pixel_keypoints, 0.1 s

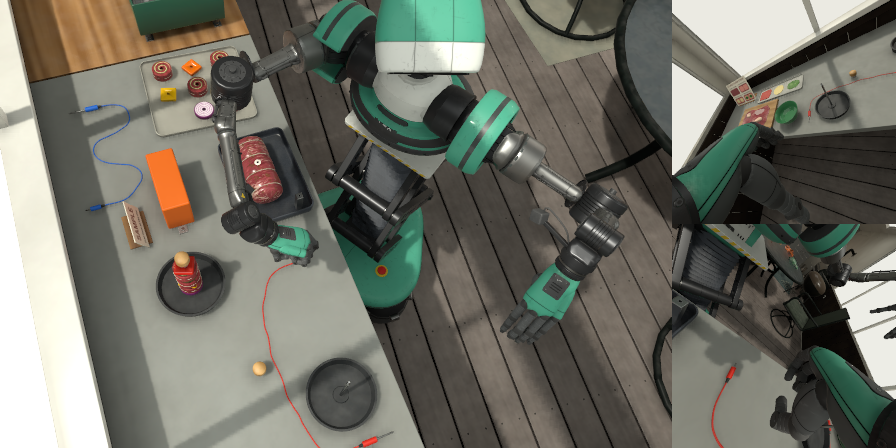R -95 81 1378, 0 62 78, 98 -15 12, 13, tips 17 27 106, 17 67 107, 6 44 74, -10 40 66, -22 39 60. L 369 166 1172, -10 43 90, 60 -70 40, 96, tips 15 12 123, 21 -106 124, 4 -106 125, -13 -107 122, -28 -104 102. Base. Camera 1422, 10 -43 -90

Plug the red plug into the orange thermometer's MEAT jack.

R457510508451547516468549511t500500500i500500500m500500500r501500500l500500500 L708593500 B500500500
